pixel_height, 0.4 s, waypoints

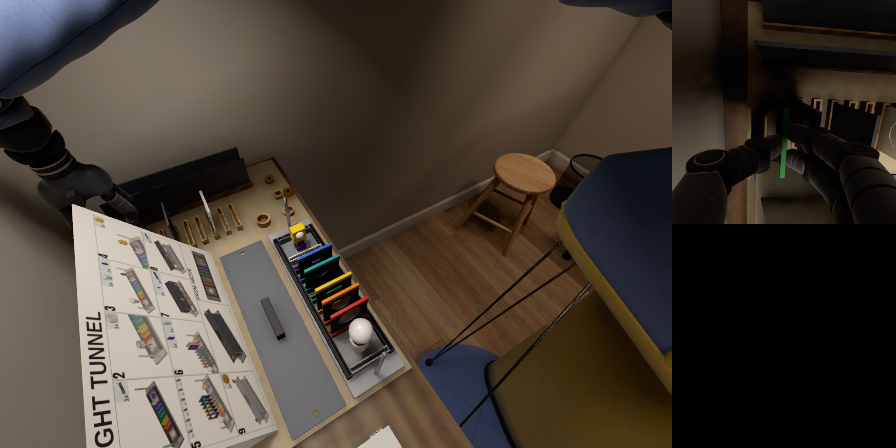R -474 547 420, 4 100 2, 87 -5 50, 0, tips 0 -12 176, 15 11 177, -15 11 178. Base. Camera 663, 1 78 62, 100 -1 0

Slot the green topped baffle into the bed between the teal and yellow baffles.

R092183251501509499499t500517491i500487494m500486494
